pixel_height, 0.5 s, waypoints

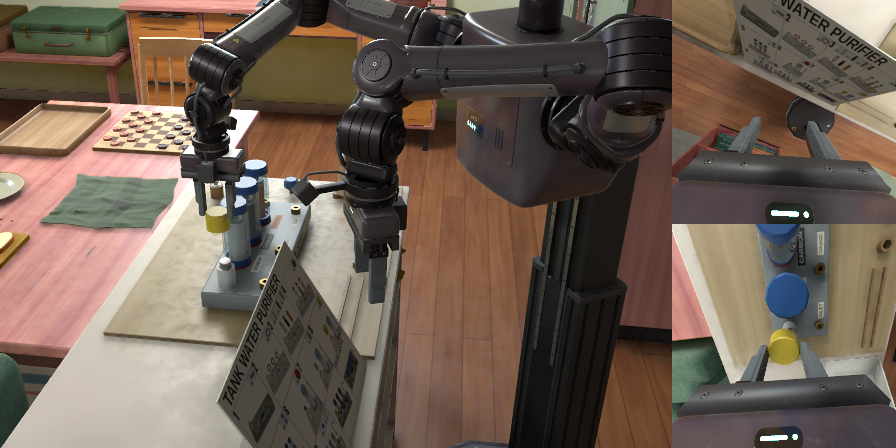R -230 714 1343, 0 100 0, 98 0 -18, 45. L 42 583 900, 0 100 0, -21 0 98, 66. Base. Camera 922, 0 49 87, 100 0 0

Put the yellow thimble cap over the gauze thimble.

R223240149500496499498 L368278338 B500500500
